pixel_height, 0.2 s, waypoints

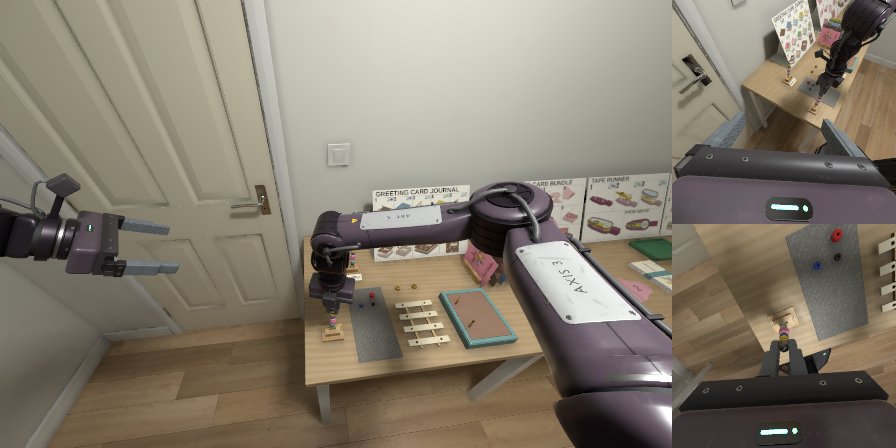R -8 581 338, 0 100 -1, 98 0 -19, 13. L -334 314 312, 62 62 48, 59 5 -81, 110. Base. Camera 732, 0 63 78, 100 0 0

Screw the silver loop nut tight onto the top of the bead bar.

R332308152500551499487 L165246419500500500500 B500500500
